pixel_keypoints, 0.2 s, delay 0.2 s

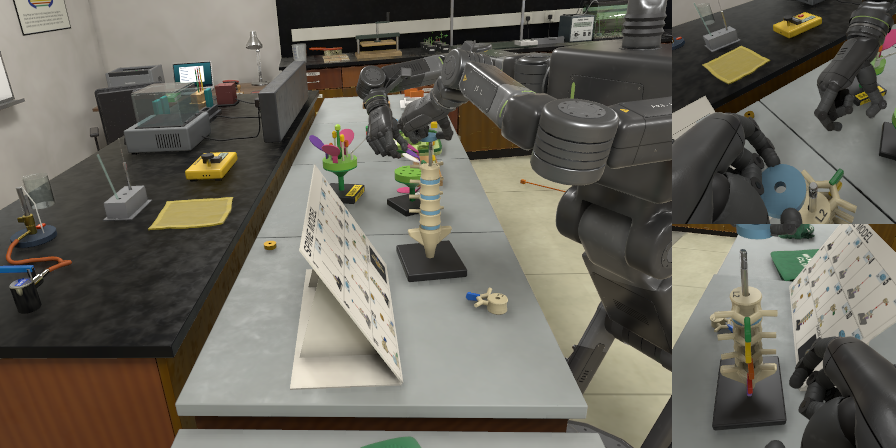R 170 -172 1369, 53 83 18, -34 40 -85, 31, tips 16 15 107, 16 79 108, 6 44 74, -10 40 66, -22 39 59. L 197 -182 1171, 27 59 76, 90 12 -41, 23, tips 17 -21 106, 17 -73 107, 6 -45 63, -10 -42 56, -22 -42 51. Base. Camera 638, -7 -91 -40

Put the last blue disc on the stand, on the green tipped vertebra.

R542336501568392503564402498t500500500i500500500m500500499r500500500l500500500 L585308525600372526587370520t500493498i501507498m500500500r500501501l500500500 B500500500
